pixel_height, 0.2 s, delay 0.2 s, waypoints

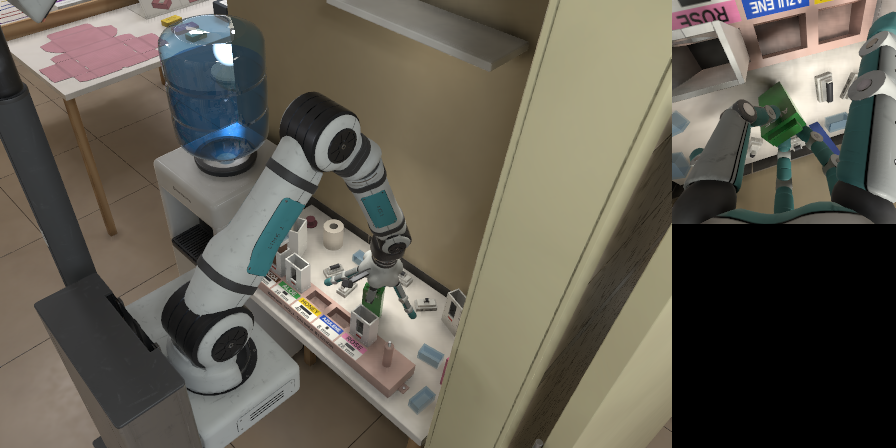R 126 1084 940, -7 97 22, 35 -18 92, 26, tips 0 -21 147, 111 -36 131, 12 18 147, -12 16 147, -110 -35 132. Base. Camera 1185, 2 68 74, 100 -3 0

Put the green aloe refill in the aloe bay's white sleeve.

R373287105499500500483t500514493i492502507m494490494r506491494l506502505 B500500500
